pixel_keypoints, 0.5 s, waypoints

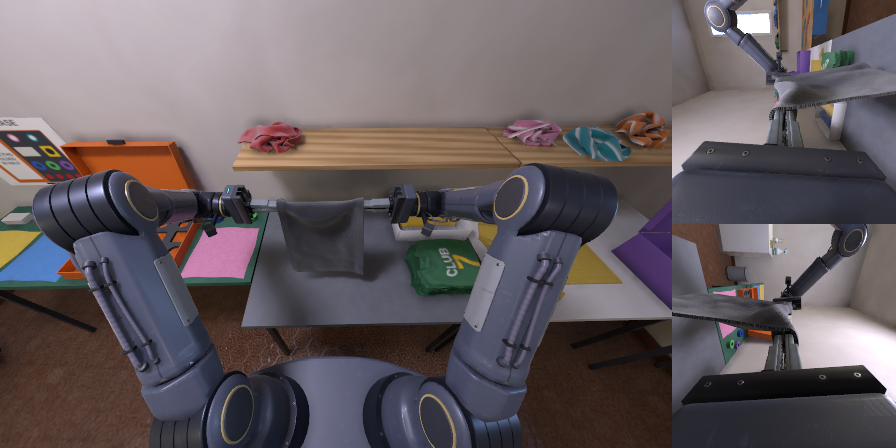R 79 -48 602, -100 3 2, -3 -57 -82, 4. L -162 -48 603, 100 2 3, -3 57 82, 4. Base. Head 0 48. Camera 774, 0 -67 -74

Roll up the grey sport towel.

R573473509528478497528469520 L396473507440478496439470519 E501500
